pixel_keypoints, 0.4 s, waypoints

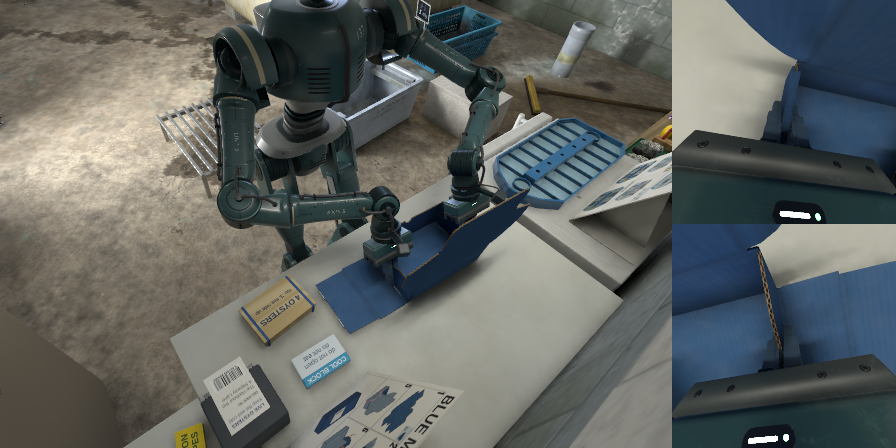R 137 132 914, 17 86 49, -84 39 -38, 3. L 348 34 976, 22 86 47, -84 41 -36, 9. Base. Camera 802, 4 -64 -77

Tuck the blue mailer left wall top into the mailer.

R549520507556579504552583507 L624468521625530522630525519 B500500500
